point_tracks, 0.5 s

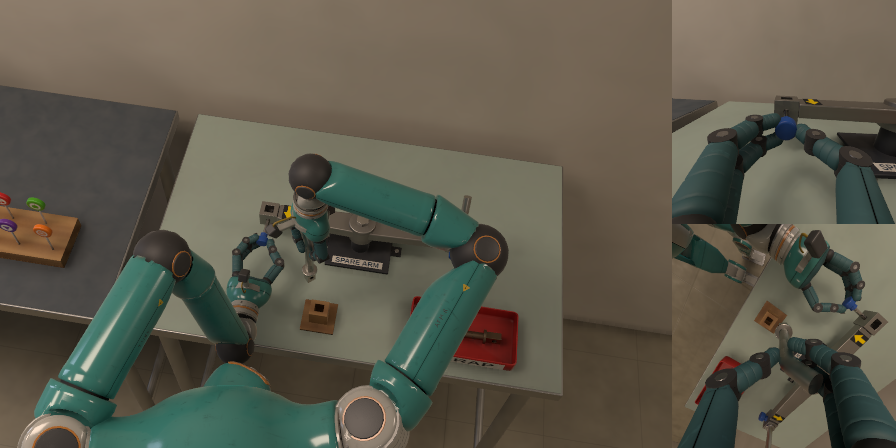R -47 47 1419, -3 53 85, -50 -74 45, 4, tips 0 -11 145, 12 12 146, -12 7 146. L -158 42 1590, 16 -83 53, 99 15 -6, 12, tips 0 19 145, 12 -12 146, -12 -8 146. Base. Camera 1454, 3 -53 -85
0: (309.7, 213.5, 1.318)
1: (312.7, 253.1, 1.414)
2: (306.5, 243.3, 1.425)
3: (0.000, -0.011, 0.145)
4: (0.012, 0.012, 0.146)
5: (-0.012, 0.007, 0.146)
10: (247.0, 293.6, 1.526)
11: (267.1, 244.2, 1.589)
12: (252.2, 241.9, 1.591)
13: (0.000, 0.019, 0.145)
14: (0.012, -0.012, 0.146)
15: (-0.012, -0.008, 0.146)
base: (0.000, 0.000, 0.000)

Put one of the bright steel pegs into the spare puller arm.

0: (294.0, 181.6, 1.331)
1: (300.0, 219.8, 1.431)
2: (289.8, 217.3, 1.433)
3: (0.000, -0.003, 0.141)
4: (0.012, 0.003, 0.142)
5: (-0.012, 0.004, 0.144)
10: (246.9, 293.7, 1.526)
11: (264.3, 244.0, 1.589)
12: (255.0, 242.5, 1.591)
13: (0.000, -0.005, 0.133)
14: (0.012, 0.010, 0.135)
15: (-0.012, 0.009, 0.137)
